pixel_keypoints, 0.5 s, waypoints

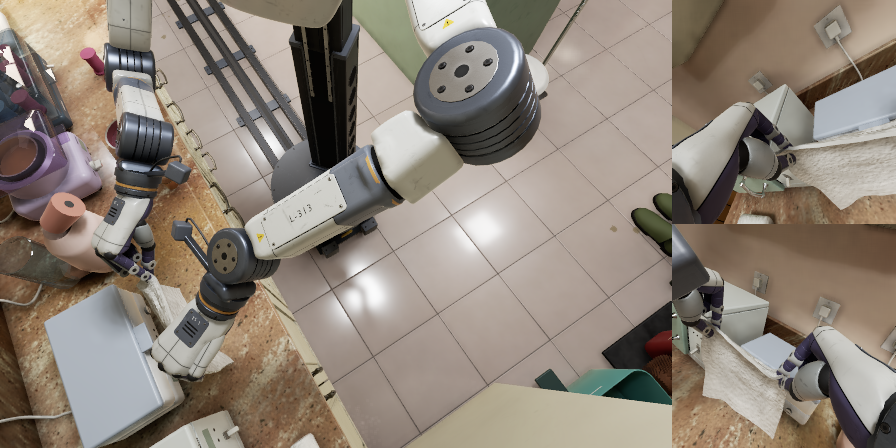R -312 86 624, 15 79 60, -59 56 -58, 0, tips 6 42 123, 18 48 125, 6 45 63, -10 43 56, -22 42 51. L -229 207 575, -20 60 77, 59 -56 59, 0, tips 15 -37 125, 17 -54 126, 6 -45 63, -10 -43 56, -22 -41 51. Base. Camera 817, -3 -35 -94

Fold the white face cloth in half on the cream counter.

R276498518318574520306589515t510511497i503487495m500500500r500500500l500500500 L328671505346706506335721506t501488496i501516494m500500500r500500500l501501501 B500500500
